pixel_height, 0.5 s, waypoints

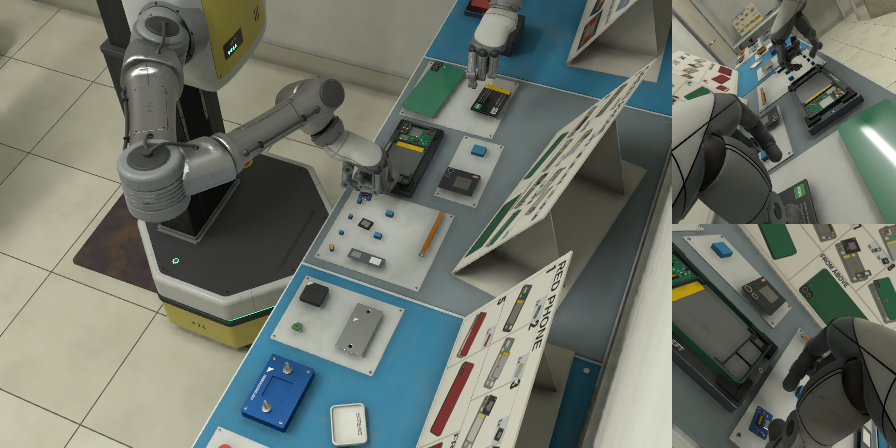R -24 1267 1106, 2 99 -12, 95 -6 -30, 17, tips 16 28 122, 18 74 124, 7 47 80, -11 44 71. L 209 1229 1361, -9 98 -19, 41 21 89, 28, tips 15 -20 122, 17 -82 124, 7 -47 81, -11 -43 72. Camera 1292, -5 78 63, 100 7 0

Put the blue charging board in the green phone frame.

R363191012510497496501t500500500i500500500m500500500r500500499 L477079062500500500499t501500500i500500500m500500500r500500500
